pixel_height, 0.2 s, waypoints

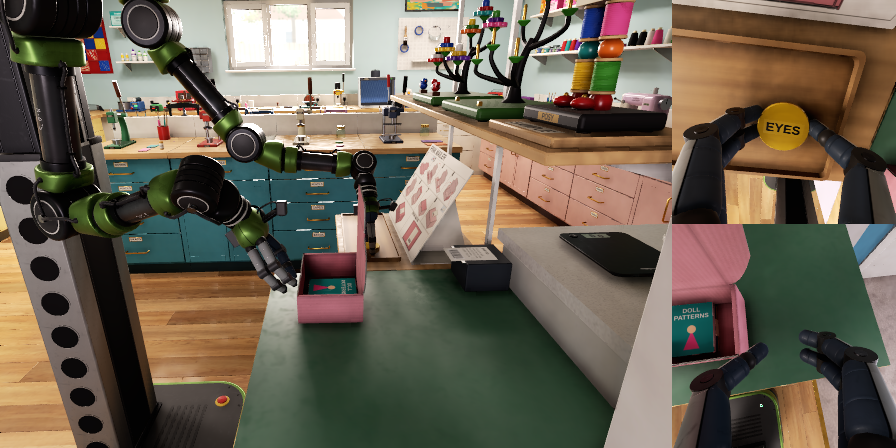R -95 362 683, 56 82 -12, -5 -11 -99, 34, tips 0 -26 145, 12 25 146, -12 25 146. L 98 491 1120, 8 100 2, 4 1 -100, 48, tips 0 33 145, 12 -31 147, -12 -32 146. Base. Camera 514, -1 35 94, 100 1 0

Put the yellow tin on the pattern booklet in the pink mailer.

R287276152500500500501t500500500i500501500m500501500 L369233059501500489485t500491498i500511498m500507499 B500500500
